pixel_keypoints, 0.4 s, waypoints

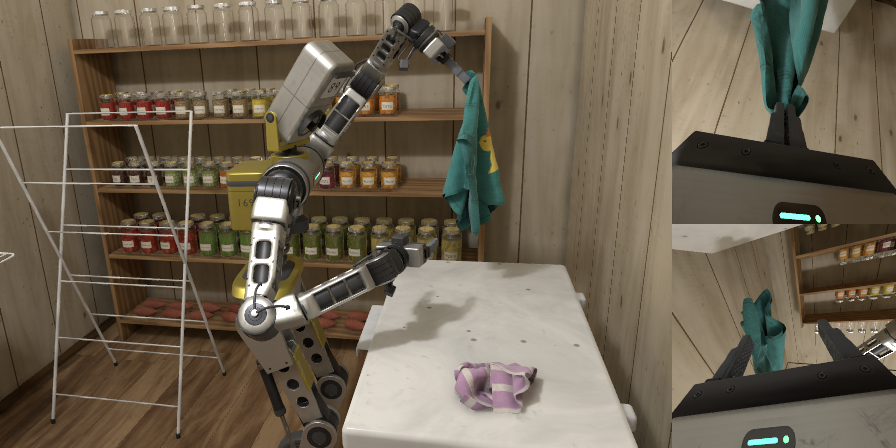R 200 45 1455, 48 -27 84, -87 -5 48, 90. L 326 -370 1463, 72 69 5, 22 -30 93, 3. Base. Camera 1535, -4 -95 -30

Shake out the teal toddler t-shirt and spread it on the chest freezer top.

R559548503599529502558521502 L593231500627280498627281502 B500500500
